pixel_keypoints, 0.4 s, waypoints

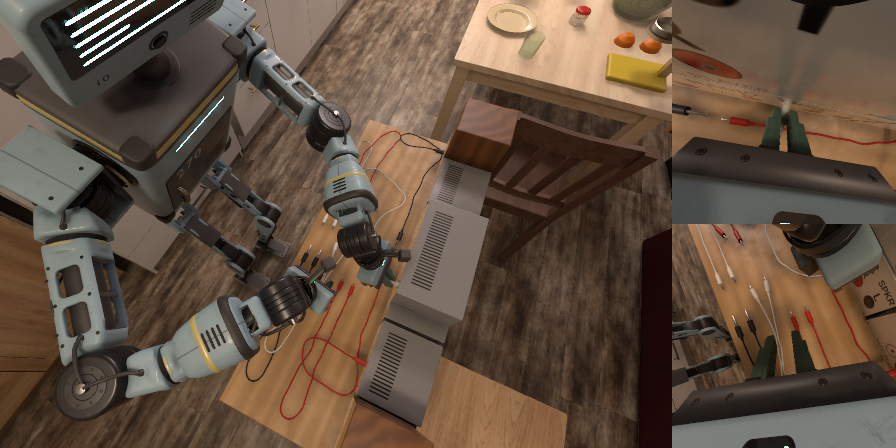R -30 142 741, 31 2 95, 81 52 -27, 22. L 143 151 812, 46 56 69, -41 82 -39, 10. Base. Camera 844, -2 -44 -90

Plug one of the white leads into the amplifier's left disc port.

R468599501480578501494593501 L534549503549593498554572504 B501500500
